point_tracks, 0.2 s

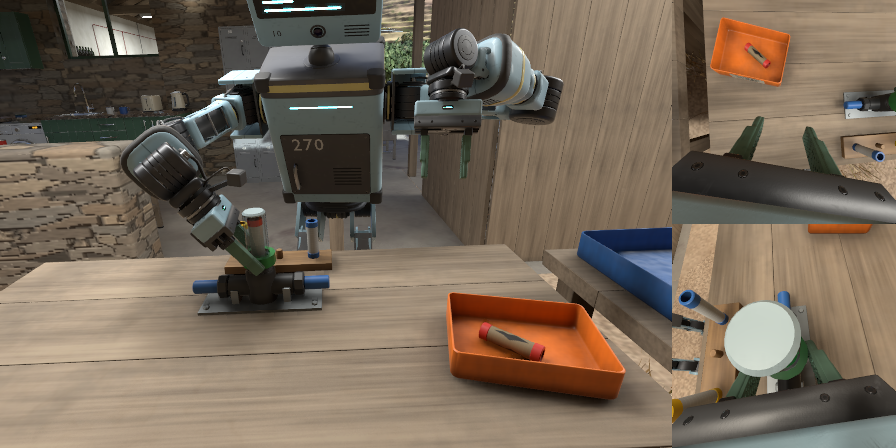R -142 62 662, 62 70 37, 15 35 -92, 58. L 191 -93 652, -6 100 -1, -97 -5 24, 55. Camera 380, -3 -93 -36
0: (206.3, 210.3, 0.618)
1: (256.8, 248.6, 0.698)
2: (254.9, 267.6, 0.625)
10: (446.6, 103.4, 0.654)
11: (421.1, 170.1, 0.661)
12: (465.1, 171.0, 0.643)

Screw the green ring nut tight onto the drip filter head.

0: (210.7, 205.6, 0.639)
1: (261.8, 249.8, 0.692)
2: (248.7, 265.9, 0.632)
10: (446.6, 103.5, 0.654)
11: (421.2, 170.3, 0.661)
12: (465.1, 171.1, 0.643)
